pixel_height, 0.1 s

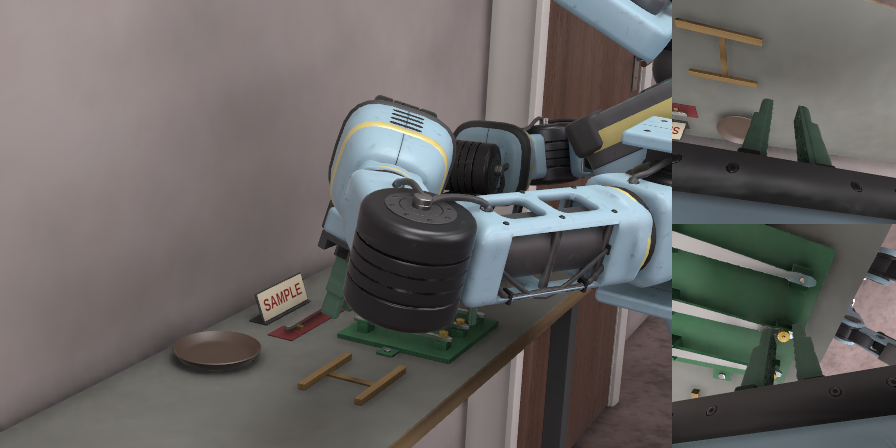R 185 532 1445, 0 100 0, 100 0 -1, 19. L 15 429 1198, -27 96 11, -50 -4 -86, 24. Base. Camera 570, 1 27 96, 100 -3 0

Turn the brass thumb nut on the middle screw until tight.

R460314038500501500507 L339301141 B500500500
